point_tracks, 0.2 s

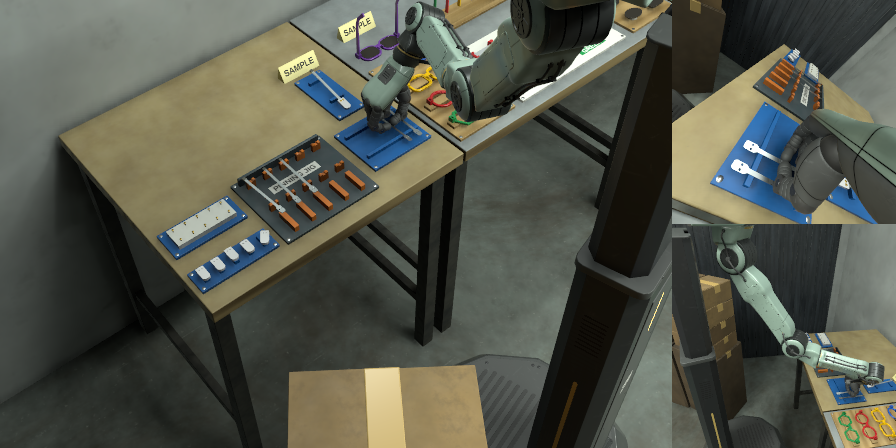R 125 -226 1946, 10 63 77, -84 47 -27, 0, tips 23 46 127, 25 65 130, 8 52 84, -13 49 75. Base. Camera 1324, -5 -66 -75
0: (385.6, 87.2, 1.853)
1: (392.0, 124.0, 1.949)
2: (384.9, 127.8, 1.943)
3: (0.023, 0.046, 0.127)
4: (0.025, 0.065, 0.130)
5: (0.008, 0.052, 0.084)
6: (-0.013, 0.049, 0.075)
base: (0.000, 0.000, 0.000)

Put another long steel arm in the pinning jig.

0: (385.6, 87.3, 1.853)
1: (392.0, 124.2, 1.949)
2: (384.9, 128.0, 1.943)
3: (0.023, 0.048, 0.127)
4: (0.026, 0.063, 0.129)
5: (0.008, 0.052, 0.080)
6: (-0.013, 0.049, 0.072)
